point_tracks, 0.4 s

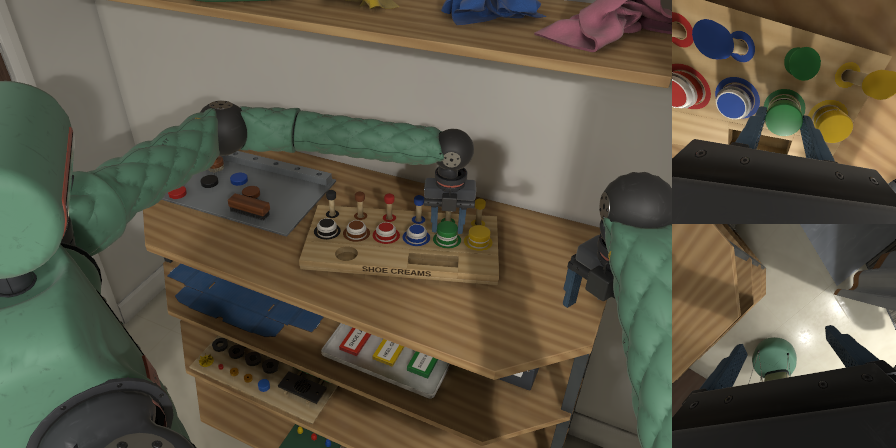R 392 143 922, 5 79 61, 54 49 -68, 110. L 259 7 1463, 5 79 61, 98 6 -17, 48. Camera 1773, -5 -79 -61
0: (621.0, 258.5, 0.849)
1: (567.2, 295.6, 0.967)
2: (641.4, 348.4, 0.878)
10: (449.4, 183.0, 1.389)
11: (461.3, 226.7, 1.457)
12: (431.8, 224.9, 1.468)

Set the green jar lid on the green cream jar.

0: (620.7, 258.4, 0.849)
1: (567.0, 295.6, 0.966)
2: (641.3, 348.2, 0.878)
10: (449.1, 185.1, 1.393)
11: (463.2, 228.8, 1.460)
12: (429.3, 226.7, 1.473)
